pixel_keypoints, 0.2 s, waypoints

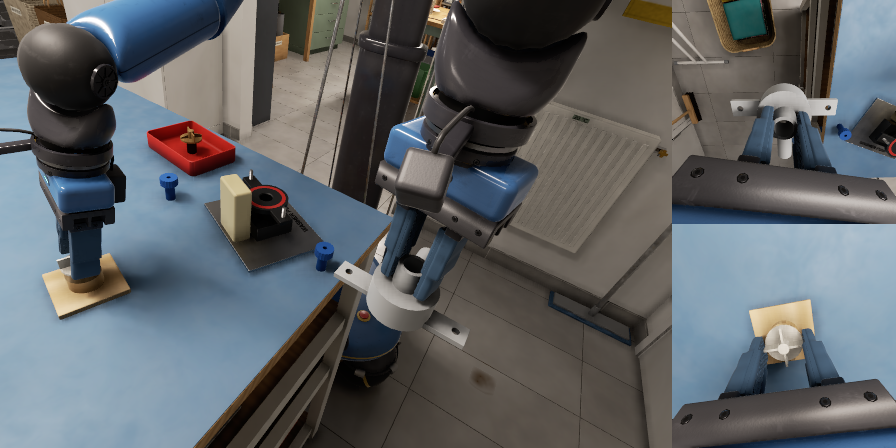R -314 38 461, -30 82 49, -66 -55 52, 41. L 67 41 332, -17 78 61, -72 -52 46, 25. Base. Camera 418, 17 -78 -61

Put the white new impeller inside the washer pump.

R240376452251536465238498457 L626385500559551493591585506 B501500500
